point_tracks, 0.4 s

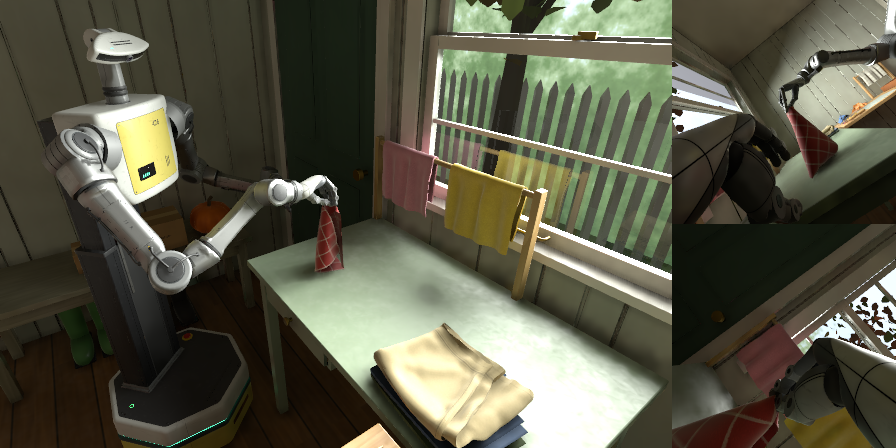R -19 -70 1304, 60 54 59, 43 -84 33, 0, tips 18 48 134, 27 57 137, 7 48 133, -11 46 128. L -188 -77 1659, 43 87 -24, -36 41 84, 50, tips 13 -17 134, 25 -84 135, 7 -84 135, -11 -84 131. Base. Camera 1598, -2 -89 -46
0: (304.9, 178.8, 1.233)
1: (327.6, 203.8, 1.301)
2: (330.4, 198.7, 1.307)
3: (0.018, 0.048, 0.134)
4: (0.027, 0.057, 0.137)
5: (0.007, 0.048, 0.133)
6: (-0.011, 0.046, 0.128)
10: (277.7, 179.5, 1.688)
11: (286.9, 208.0, 1.688)
12: (291.4, 200.3, 1.629)
13: (0.013, -0.017, 0.134)
14: (0.025, -0.084, 0.135)
15: (0.007, -0.084, 0.135)
16: (-0.011, -0.084, 0.131)
base: (0.000, 0.000, 0.000)

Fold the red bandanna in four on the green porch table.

0: (298.3, 185.2, 1.246)
1: (321.1, 209.6, 1.314)
2: (323.8, 204.5, 1.320)
3: (0.023, 0.085, 0.111)
4: (0.018, 0.030, 0.123)
5: (0.005, 0.041, 0.129)
10: (277.7, 179.5, 1.688)
11: (287.0, 208.0, 1.688)
12: (291.4, 200.3, 1.629)
15: (0.007, -0.085, 0.135)
